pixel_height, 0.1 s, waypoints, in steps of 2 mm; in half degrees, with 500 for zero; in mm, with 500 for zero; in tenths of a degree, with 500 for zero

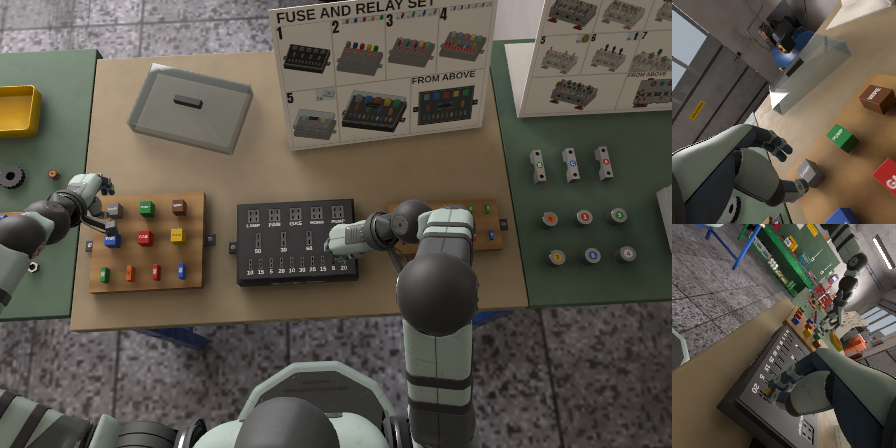R 9 963 248, -7 100 -2, -100 -7 4, 0, tips 12 32 105, 20 43 106, 5 47 105, -8 36 47. L -455 965 356, 0 100 1, 4 1 -100, 34, tips 13 -16 104, 20 -63 105, 5 -63 105, -8 -33 55. Base. Camera 1897, -1 95 31, 100 1 0

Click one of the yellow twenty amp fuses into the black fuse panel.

R342256464500502500499t505520492i498493496m500492496r500500500 L107204463499500500499t500500500i500500500m500500500r500500500 B500500500
